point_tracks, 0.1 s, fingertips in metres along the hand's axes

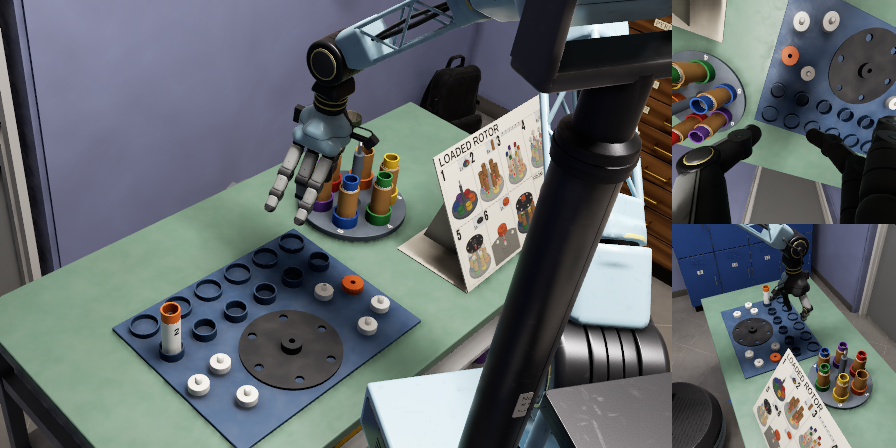R -39 -78 1570, -15 75 64, -45 53 -72, 61, tips 0 -43 176, 30 121 160, 0 41 178, -30 123 159. Camera 2007, 10 -78 -62
0: (323.9, 131.5, 1.493)
1: (324.7, 172.5, 1.599)
2: (305.0, 193.0, 1.541)
3 thumb: (0.000, -0.043, 0.176)
4 index: (0.030, 0.121, 0.160)
5 middle: (0.000, 0.041, 0.178)
6 ring: (-0.030, 0.123, 0.159)

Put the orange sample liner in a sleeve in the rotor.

0: (303.4, 140.7, 1.457)
1: (306.4, 182.3, 1.563)
2: (282.9, 202.5, 1.506)
3 thumb: (0.000, -0.044, 0.176)
4 index: (0.030, 0.124, 0.157)
6 ring: (-0.030, 0.125, 0.157)
